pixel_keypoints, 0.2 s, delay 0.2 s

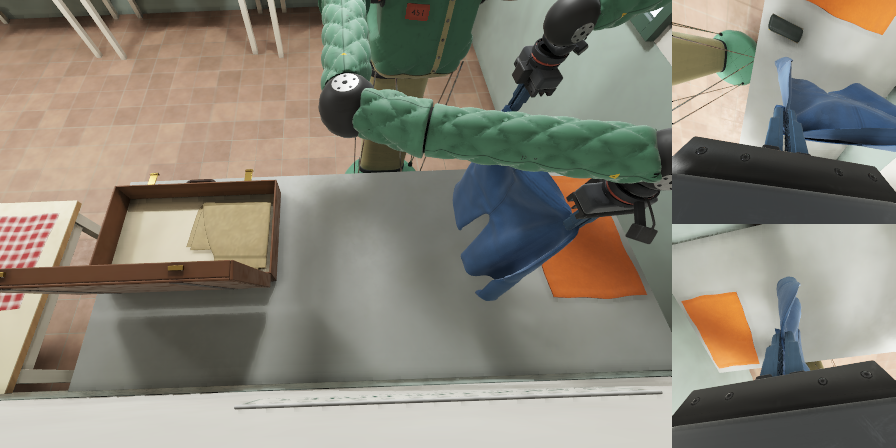R 484 -2 636, 3 43 90, -99 10 -2, 5. L 450 -301 785, 1 43 90, 12 90 -42, 5. Base. Camera 1894, -2 -43 -90

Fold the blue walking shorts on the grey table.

R757463543720504536711506536 L688270531664335528662327524 B500500500
